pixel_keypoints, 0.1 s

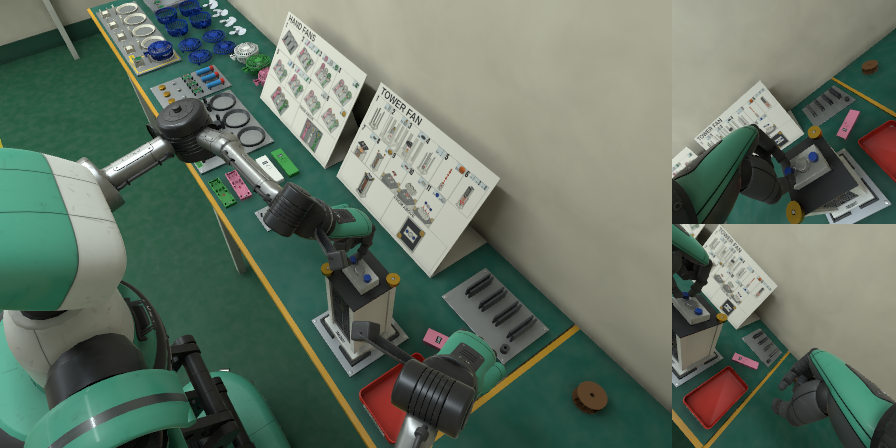R 159 216 652, 4 61 79, 67 -60 44, 5, tips 15 33 125, 15 61 126, 7 43 74, -10 40 66, -21 39 60. L 33 61 853, 3 62 79, -84 45 -32, 3, tips 15 -33 124, 16 -57 126, 6 -44 68, -9 -40 60, -21 -40 54. Base. Camera 985, -4 -61 -79

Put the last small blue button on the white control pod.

R626674500t500500500i500500500m500500500l499500499 L516489503513552504521547502t501493498i501506498m500500500r500500500l501500500
